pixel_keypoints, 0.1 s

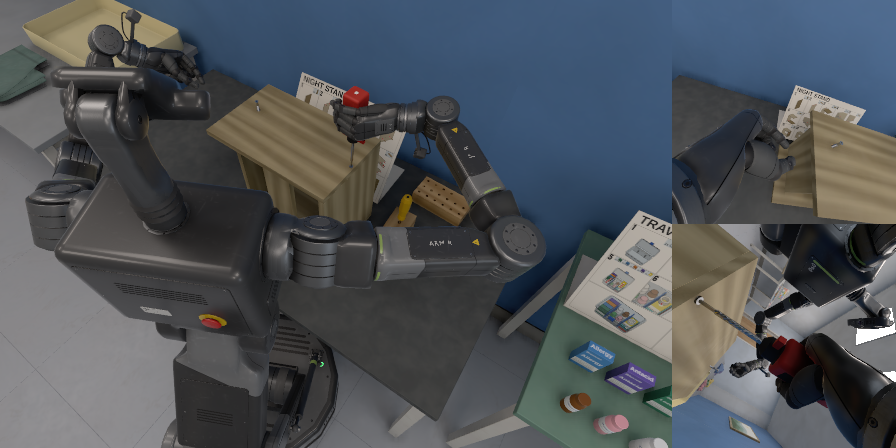R 8 -252 858, -70 -54 46, -71 61 -37, 0, tips 15 38 120, 20 54 123, 4 43 118, -11 46 119, -28 72 109. L -380 -389 1050, 72 64 28, -27 63 -73, 5, tips 15 -33 125, 16 -62 126, 7 -44 74, -9 -40 66, -22 -39 59. Base. Camera 1050, 0 -56 -83

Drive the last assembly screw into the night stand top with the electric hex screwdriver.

R542370504507331506500337506t508535481i499479491m500499499r500499500l501500500 L325238500358291497365284503t500500500i500500499m500500500r500500500l500500500 B500500500
